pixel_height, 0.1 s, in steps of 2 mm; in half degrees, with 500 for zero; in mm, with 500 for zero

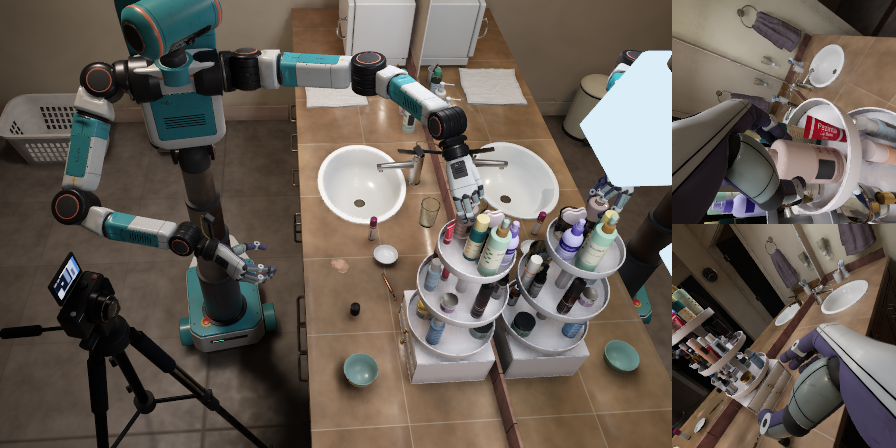R -138 1220 910, 88 30 37, 38 5 -92, 63, tips 15 8 122, 21 87 123, 4 87 123, -12 87 119, -27 88 105. L 364 1018 924, 42 90 -12, 3 11 99, 43, tips 15 -18 122, 24 -75 123, 6 -77 123, -8 -28 64, -17 -31 56. Camera 1602, 3 76 65, 100 -4 0

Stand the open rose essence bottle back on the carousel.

R265258191500500500501t500499500i500500500m500500500r500500500l500500500 L465211289500500500485t500479495i499511498m500509498r500500500l500500500
